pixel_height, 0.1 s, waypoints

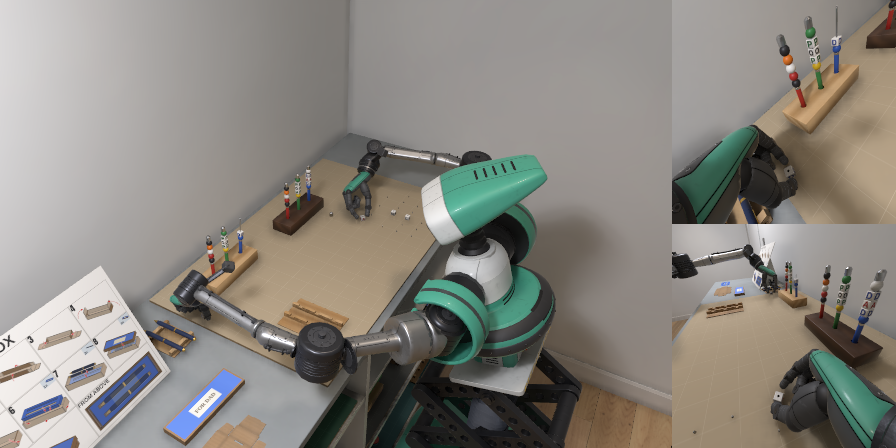R 90 1065 1533, 25 77 -59, -92 0 -38, 11, tips 15 29 124, 15 65 125, 6 43 74, -10 40 66, -21 39 60. L -333 1063 1084, 18 98 12, 61 -1 -79, 11, tips 16 -28 124, 15 -65 126, 7 -43 74, -10 -40 66, -21 -39 60. Base. Camera 1092, 0 58 81, 100 -1 0

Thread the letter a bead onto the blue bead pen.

R361215022499500500501t500500500i500500500m500500500r500500499l500500500 L204312025500499500499t500500500i500500500m500500500r500500499l499499499 B500500500
